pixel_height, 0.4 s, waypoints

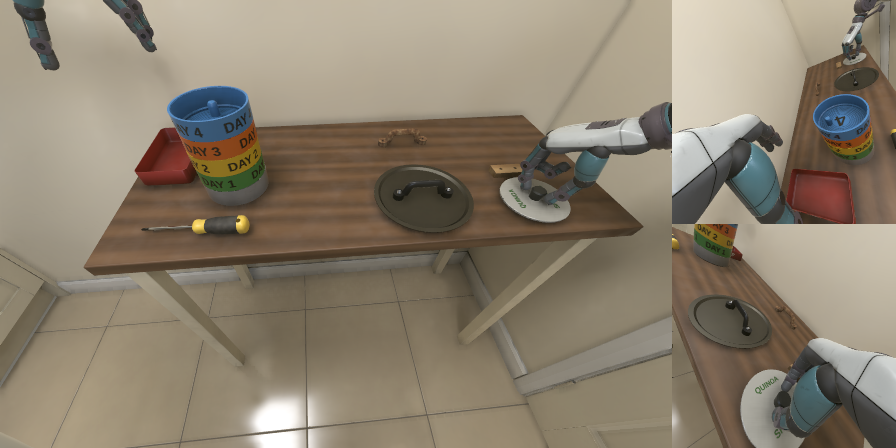R 413 365 404, 0 100 1, -56 0 83, 14, tips 22 34 153, 23 84 155, 9 54 93. L -402 154 524, 0 100 0, -78 0 -62, 119, tips 21 16 151, 30 -131 152, 6 -133 153. Base. Camera 399, 0 76 65, 100 0 0

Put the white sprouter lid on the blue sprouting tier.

R540188034500500500494t500502500i501494500m500500500 L099048245t500500500i500500500m500500500 B500500500
